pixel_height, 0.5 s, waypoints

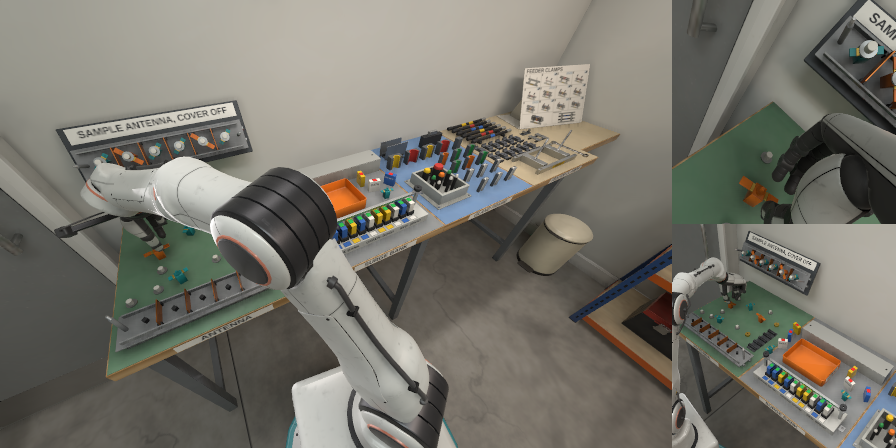R -514 539 471, -2 100 3, -63 -4 77, 25, tips 27 42 177, 32 92 178, 7 85 175, -15 56 90, -30 55 81. Base. Camera 611, 0 71 70, 100 0 0

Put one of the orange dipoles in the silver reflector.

R156238072500500500494t503500501i498500500m500488494r500499496l501499496 B500500500
